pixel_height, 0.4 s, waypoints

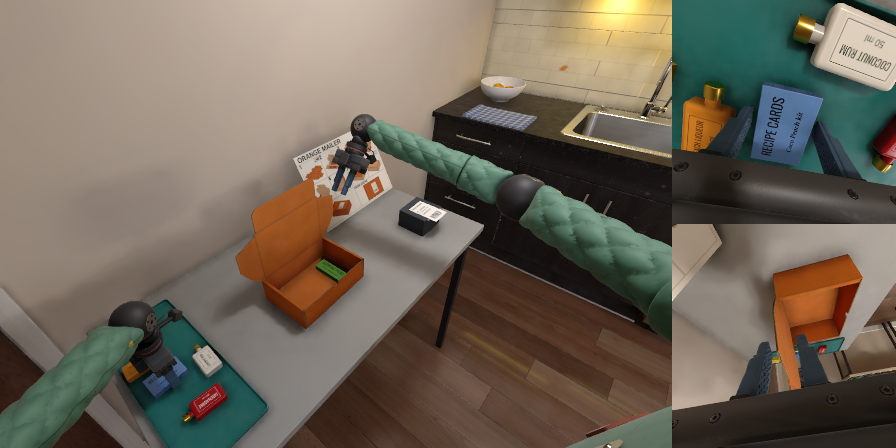R -11 587 951, -40 79 -46, 75 -1 -66, 29. L -453 796 449, 0 100 0, 77 0 -63, 69. Base. Camera 816, -2 61 79, 100 4 0

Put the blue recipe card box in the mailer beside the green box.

R339189228 L166372020500500501448 B500500500
